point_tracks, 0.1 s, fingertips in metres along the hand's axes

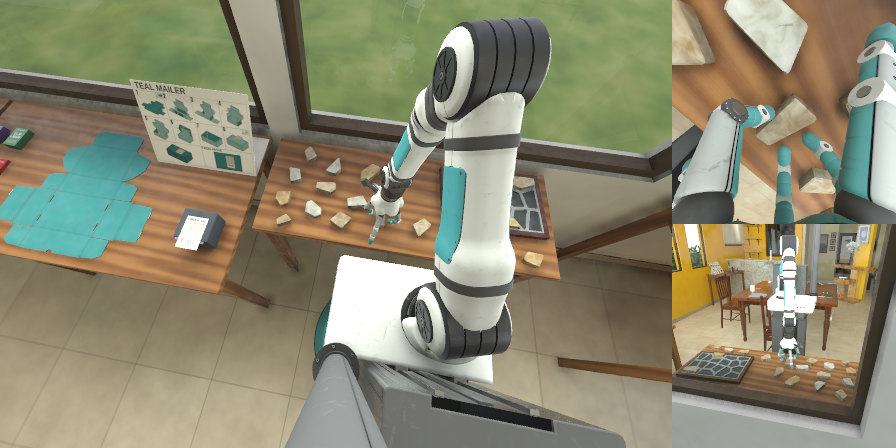R 167 -33 946, 0 39 92, 99 10 -5, 48, tips 0 -32 147, 112 -36 130, 19 26 147, -19 26 147, -112 -36 129. Base. Camera 894, 0 -39 -92
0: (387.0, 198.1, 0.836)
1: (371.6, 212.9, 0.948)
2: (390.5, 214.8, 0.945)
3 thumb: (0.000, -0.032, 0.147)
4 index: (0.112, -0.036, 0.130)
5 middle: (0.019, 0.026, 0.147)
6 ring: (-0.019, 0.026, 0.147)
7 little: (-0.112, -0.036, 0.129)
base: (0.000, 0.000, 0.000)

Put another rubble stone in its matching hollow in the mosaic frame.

0: (386.5, 200.0, 0.845)
1: (372.6, 214.5, 0.957)
2: (388.7, 216.2, 0.955)
3 thumb: (0.000, -0.026, 0.147)
4 index: (0.113, -0.036, 0.130)
5 middle: (0.016, 0.022, 0.147)
6 ring: (-0.016, 0.021, 0.147)
7 little: (-0.112, -0.036, 0.130)
